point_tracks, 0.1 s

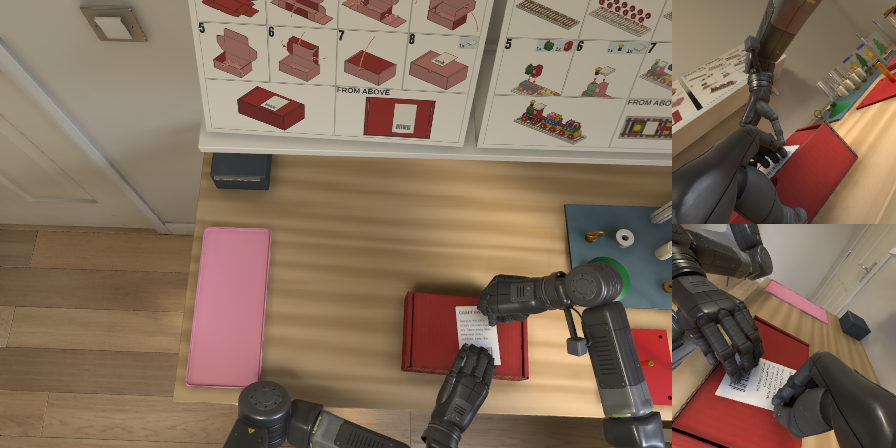R 306 184 1071, -4 47 88, -98 -17 5, 0, tips 14 39 124, 21 48 125, 4 48 124, -12 50 121, -28 53 109. L 266 285 1069, 29 -31 91, -42 81 41, 67, tips 15 -6 125, 21 -88 125, 4 -88 125, -13 -88 122, -28 -90 109. Base. Camera 1163, -1 -33 -94
0: (513.3, 296.5, 0.965)
1: (498.3, 319.1, 1.070)
2: (488.0, 317.3, 1.071)
3: (0.014, 0.039, 0.124)
4: (0.021, 0.048, 0.125)
5: (0.004, 0.048, 0.124)
6: (-0.012, 0.050, 0.121)
7: (-0.028, 0.053, 0.109)
10: (468.4, 408.8, 0.960)
11: (461.0, 386.3, 1.087)
12: (484.6, 354.8, 1.051)
13: (0.015, -0.006, 0.125)
14: (0.021, -0.088, 0.125)
15: (0.004, -0.088, 0.125)
16: (-0.013, -0.088, 0.122)
17: (-0.028, -0.090, 0.109)
base: (0.000, 0.000, 0.000)

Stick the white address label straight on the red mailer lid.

0: (513.1, 296.8, 0.968)
1: (498.3, 319.6, 1.073)
2: (488.0, 317.8, 1.074)
3: (0.015, 0.043, 0.123)
4: (0.021, 0.050, 0.125)
5: (0.004, 0.049, 0.125)
6: (-0.013, 0.051, 0.122)
7: (-0.028, 0.053, 0.110)
10: (465.8, 407.8, 0.961)
11: (458.8, 385.4, 1.087)
12: (482.1, 354.0, 1.052)
14: (0.021, -0.087, 0.126)
